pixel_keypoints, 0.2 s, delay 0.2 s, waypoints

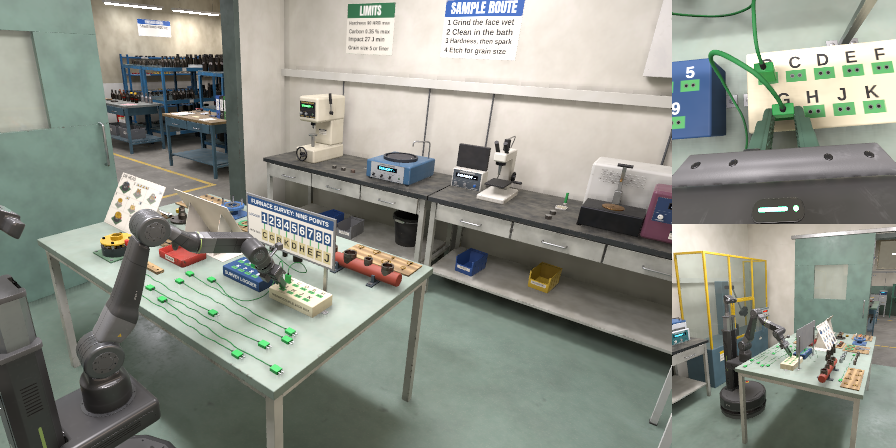R -222 234 1753, 32 60 73, 79 25 -56, 24. Base. Camera 948, 4 -93 -36

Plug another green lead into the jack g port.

R431568504442590500446592508 B499501500
